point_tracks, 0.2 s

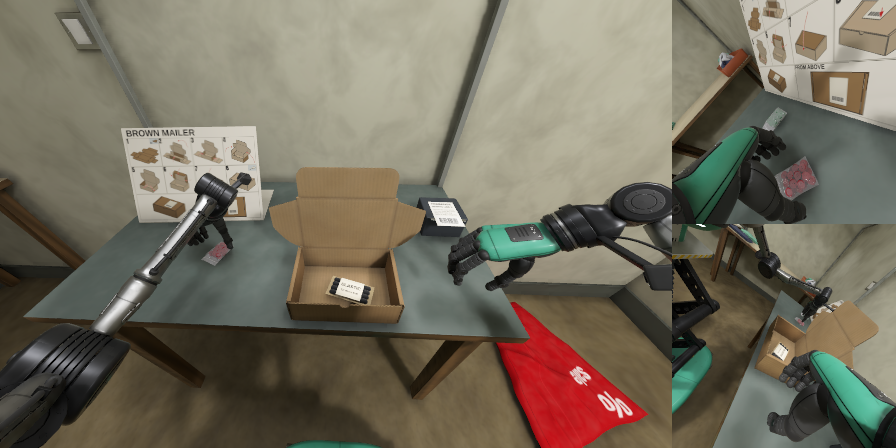R 258 106 416, -12 74 67, -97 -23 8, 45, tips 15 17 124, 21 76 125, 4 76 125, -13 77 122, -28 80 109. L -339 46 633, 0 76 65, 93 24 -28, 78, tips 15 0 125, 21 -93 126, 4 -92 125, -13 -93 121, -27 -90 109. Base. Camera 1298, -1 -75 -66
0: (516.7, 234.9, 0.336)
1: (491.9, 284.4, 0.414)
2: (456.5, 275.9, 0.419)
3: (0.015, 0.017, 0.124)
4: (0.021, 0.076, 0.125)
5: (0.004, 0.076, 0.125)
6: (-0.013, 0.077, 0.122)
7: (-0.028, 0.080, 0.109)
10: (198.1, 204.8, 0.555)
11: (228.9, 243.9, 0.620)
12: (201.8, 235.0, 0.647)
13: (0.015, 0.000, 0.125)
14: (0.021, -0.093, 0.126)
15: (0.004, -0.092, 0.125)
16: (-0.013, -0.093, 0.121)
17: (-0.027, -0.090, 0.109)
base: (0.000, 0.000, 0.000)

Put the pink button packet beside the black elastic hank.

0: (516.6, 235.0, 0.336)
1: (491.8, 284.5, 0.414)
2: (456.4, 276.0, 0.418)
3: (0.015, 0.016, 0.124)
5: (0.004, 0.077, 0.125)
10: (201.0, 212.4, 0.571)
11: (229.6, 249.6, 0.636)
12: (205.4, 241.1, 0.662)
13: (0.015, -0.004, 0.125)
14: (0.021, -0.089, 0.126)
15: (0.004, -0.087, 0.125)
16: (-0.013, -0.088, 0.121)
17: (-0.027, -0.086, 0.109)
